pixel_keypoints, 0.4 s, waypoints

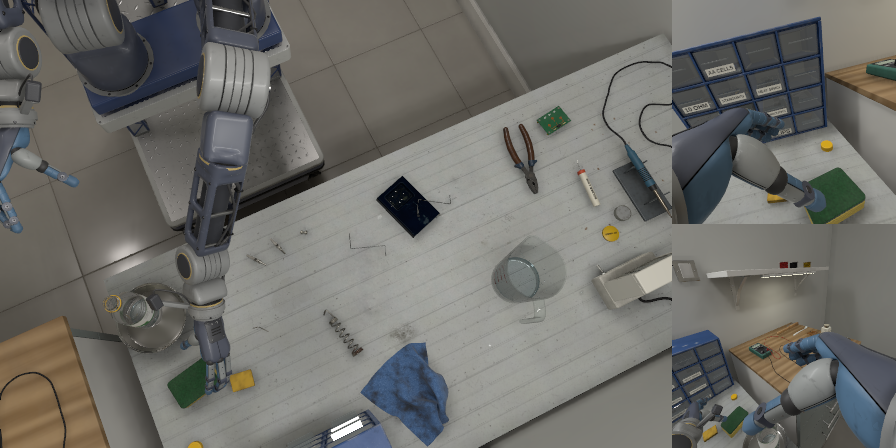R -431 -30 791, 55 73 40, -67 68 -30, 81, tips 13 -10 103, 18 89 104, 3 90 105, -11 90 102. L -259 269 1007, -43 67 61, -60 -71 37, 81, tips 13 11 103, 18 -89 104, 3 -90 105, -11 -90 102. Camera 1960, 1 -26 -97

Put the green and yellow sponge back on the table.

done
